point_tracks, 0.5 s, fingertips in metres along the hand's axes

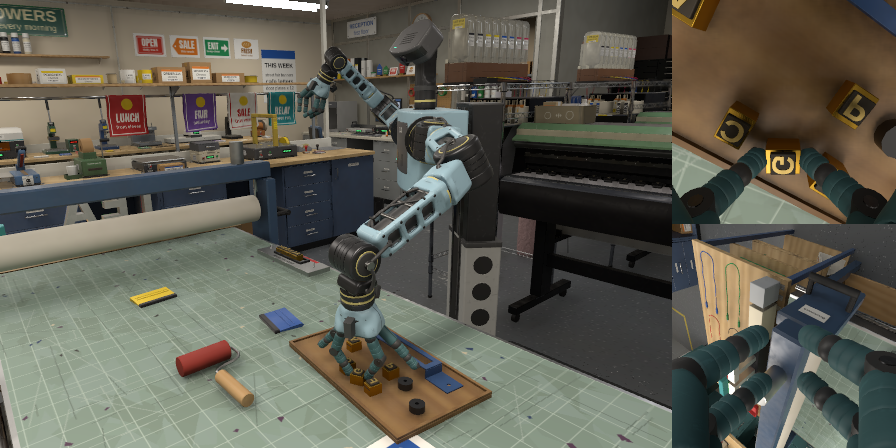R -111 -418 1793, -50 74 45, 65 66 -38, 18, tips 19 -17 131, 19 17 131, -19 17 131, -19 -17 131. L 49 259 884, 8 92 38, 90 10 -43, 112, tips 19 92 115, 19 -92 115, -19 -19 132, -19 18 131. Base. Camera 514, -3 -97 -26
0: (320.8, 82.8, 1.740)
1: (301.9, 107.9, 1.801)
2: (308.3, 113.8, 1.786)
3 thumb: (0.019, -0.017, 0.131)
4 index: (0.019, 0.017, 0.131)
5 middle: (-0.019, 0.017, 0.131)
6 ring: (-0.019, -0.017, 0.131)
10: (357.5, 308.1, 0.838)
11: (395.8, 372.1, 0.856)
12: (329.7, 356.1, 0.912)
13 thumb: (0.019, 0.092, 0.115)
14 index: (0.019, -0.092, 0.115)
15 middle: (-0.019, -0.019, 0.132)
16 ring: (-0.019, 0.018, 0.131)
base: (0.000, 0.000, 0.000)

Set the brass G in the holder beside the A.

4 index: (0.019, 0.017, 0.132)
5 middle: (-0.019, 0.017, 0.132)
6 ring: (-0.019, -0.016, 0.130)
10: (352.0, 275.8, 0.859)
11: (390.0, 337.9, 0.879)
12: (324.2, 326.4, 0.929)
13 thumb: (0.019, 0.092, 0.116)
15 middle: (-0.019, -0.008, 0.128)
16 ring: (-0.019, 0.007, 0.128)
